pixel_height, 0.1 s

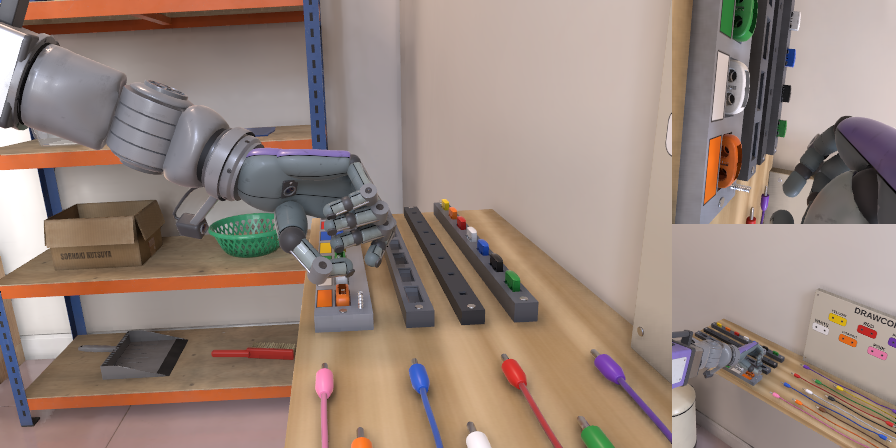R 17 158 404, 45 59 -67, 86 -9 49, 0, tips 17 34 104, 18 62 105, 6 36 87, -9 31 78, -19 32 70. Base. Camera 212, -1 28 96, 100 5 0

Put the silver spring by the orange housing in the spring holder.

R365275051517510506501t500500500i500500500m500500500r500500499l500500501 B500500500
